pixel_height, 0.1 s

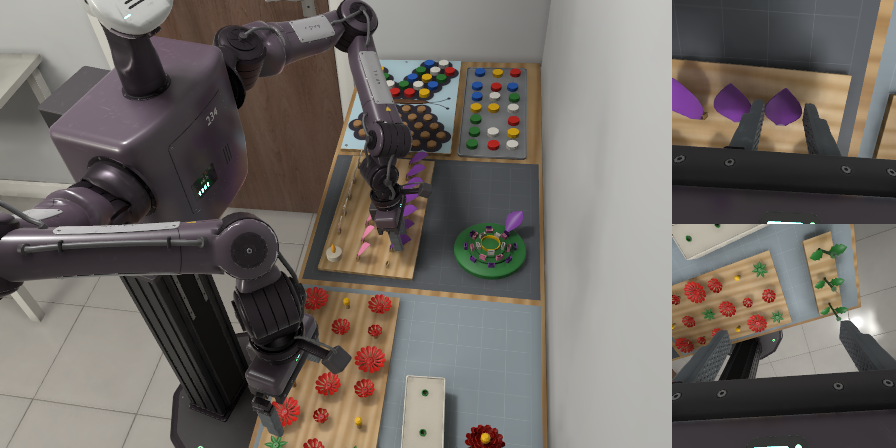R -148 813 444, 0 100 0, -40 0 -91, 110. L 24 1134 992, 17 98 -4, -22 0 -97, 39. Base. Camera 1191, -8 73 68, 99 11 0

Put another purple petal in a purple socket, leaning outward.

R294389378500500500500 L399238054500500500496 B500500500
